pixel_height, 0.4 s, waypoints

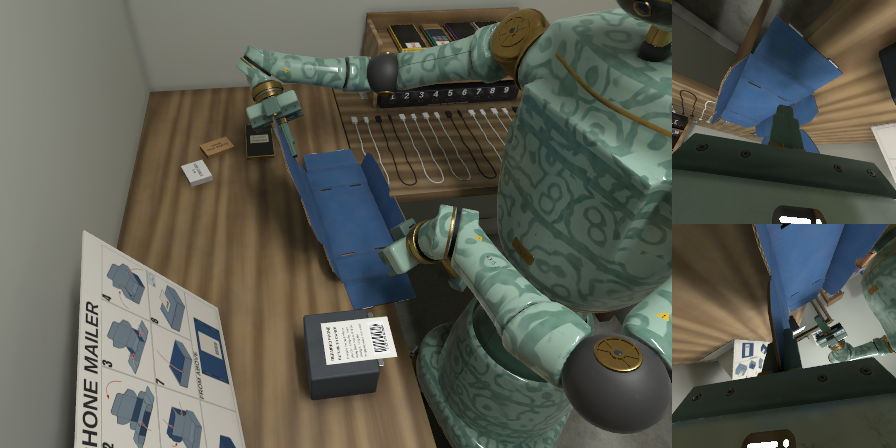R -80 627 824, 37 57 -73, 92 -31 23, 3. L 115 673 577, -35 81 47, -79 2 -62, 0. Base. Camera 766, 2 71 70, 100 -3 0

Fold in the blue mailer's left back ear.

R290152139500500500497 L340274075509455485500 B500500500
